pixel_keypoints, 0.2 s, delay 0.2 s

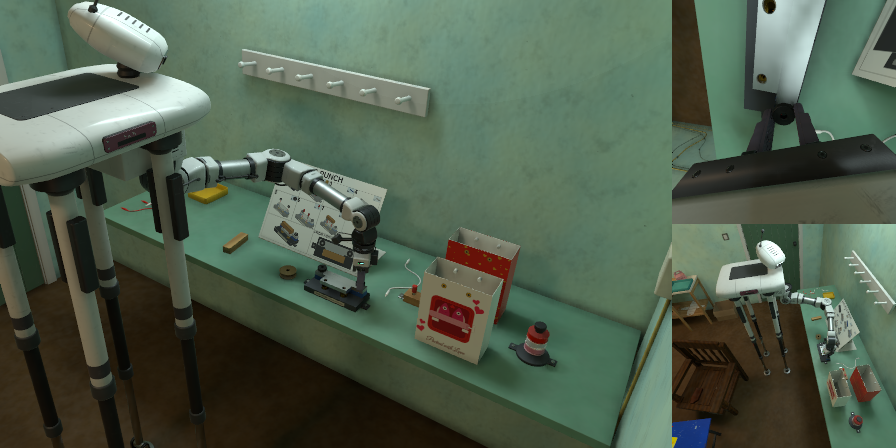R 75 178 1729, -4 87 49, 15 -48 86, 28. Base. Camera 1834, 4 -87 -50

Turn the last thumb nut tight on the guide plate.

R526535501521593498525576505 B500500500
